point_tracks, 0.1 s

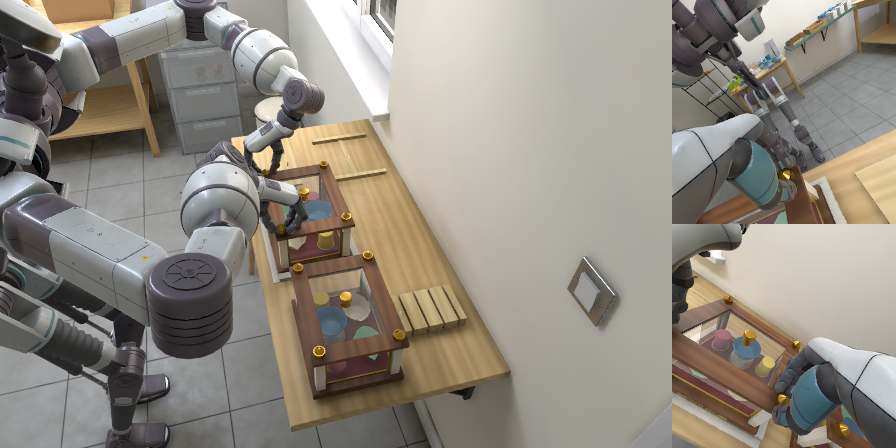R -136 4 1285, 0 73 69, 97 -17 18, 19, tips 22 36 153, 33 74 154, 9 77 154. L -199 -150 1442, -1 72 70, 94 -24 25, 19, tips 23 -36 154, 34 -75 154, 8 -76 154. Base. Camera 1067, 1 -72 -70
0: (276.9, 187.3, 1.202)
1: (272.8, 225.8, 1.281)
2: (288.4, 223.2, 1.288)
3: (0.022, 0.036, 0.153)
4: (0.033, 0.074, 0.154)
5: (0.009, 0.077, 0.154)
10: (260.0, 133.7, 1.358)
11: (270.8, 168.1, 1.447)
12: (257.3, 171.0, 1.437)
13: (0.023, -0.036, 0.154)
14: (0.034, -0.075, 0.154)
15: (0.008, -0.076, 0.154)
base: (0.000, 0.000, 0.000)

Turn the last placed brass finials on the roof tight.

0: (277.2, 187.9, 1.201)
1: (273.6, 228.4, 1.275)
2: (287.7, 221.4, 1.293)
3: (0.021, 0.036, 0.153)
4: (0.033, 0.076, 0.154)
5: (0.009, 0.079, 0.154)
10: (259.7, 133.1, 1.359)
11: (269.6, 165.9, 1.453)
12: (257.8, 172.3, 1.432)
13: (0.023, -0.035, 0.153)
14: (0.033, -0.077, 0.154)
15: (0.008, -0.079, 0.154)
